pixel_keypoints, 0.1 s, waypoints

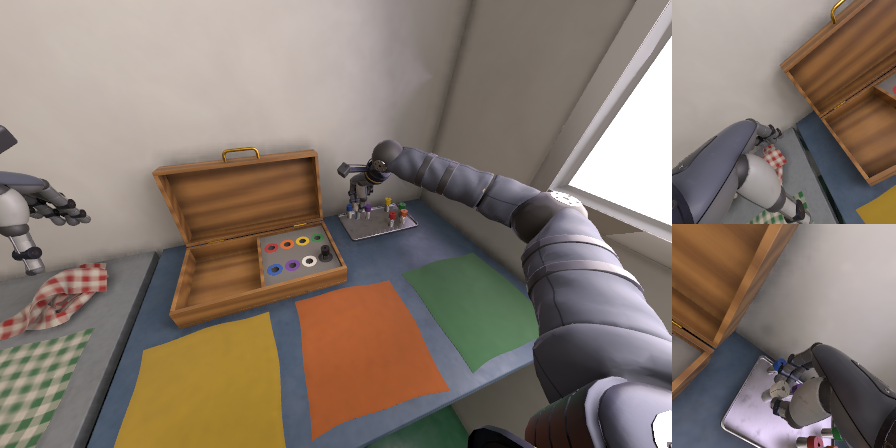R 70 -57 708, 0 79 61, -33 -57 75, 16, tips 15 31 124, 24 63 125, 6 62 125, -10 40 58, -22 41 52. L -423 22 342, 0 80 61, 34 57 -75, 96, tips 15 12 123, 21 -106 124, 4 -106 125, -13 -107 122, -28 -104 102. Base. Head -20 37. Camera 480, 0 -80 -61

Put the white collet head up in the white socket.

R522405456521464469519458453t502510498i499494499m500496498r500501499l500501499 L151408500t500500500i500500500m500500500 B500500500 E500501
